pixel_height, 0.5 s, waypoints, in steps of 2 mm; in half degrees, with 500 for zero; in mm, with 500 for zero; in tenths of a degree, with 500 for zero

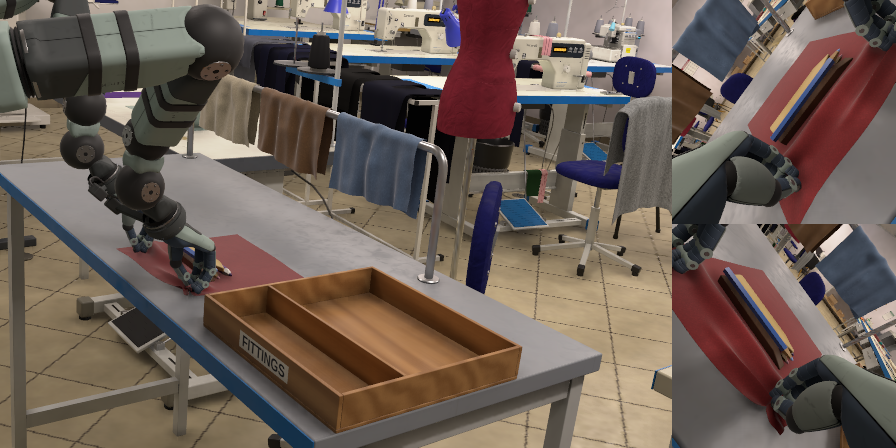R -186 521 1283, 0 100 1, 75 -1 66, 0, tips 14 42 100, 19 48 105, 4 45 104, -10 43 102. L -298 522 1438, 0 100 -1, -86 0 -51, 0, tips 12 -36 104, 17 -47 105, 4 -44 105, -10 -42 102. Base. Camera 1354, 3 30 95, 100 -9 0

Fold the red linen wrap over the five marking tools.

R187284415500500500500t503521487i498481491m500493496r500499500 L136245417500500501501t500505501i500500500m500496500r500494501 B500500500
